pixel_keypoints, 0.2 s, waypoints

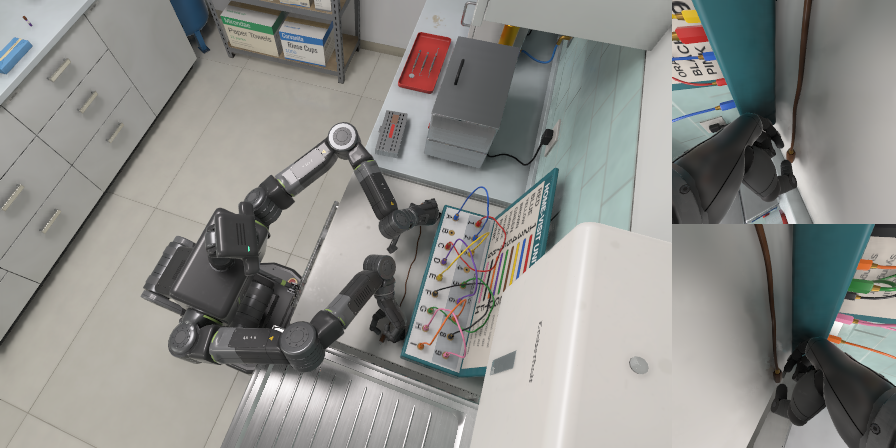R 134 336 1170, -42 87 25, 88 46 -13, 10, tips 17 29 106, 18 65 108, 6 43 74, -10 40 66, -22 39 60. L 295 -60 1346, 13 -50 86, -98 -21 2, 10, tips 17 -29 106, 18 -64 108, 7 -43 74, -10 -40 66, -22 -39 59. Base. Camera 1222, -7 -43 -90

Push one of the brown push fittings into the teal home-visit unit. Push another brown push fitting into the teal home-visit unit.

R563619501541667500548672501t500500500i500500500m500500500r500500500l500500500 L588498501581471501592475500t500501501i499498500m500500500r500500500l500500500 B500500500
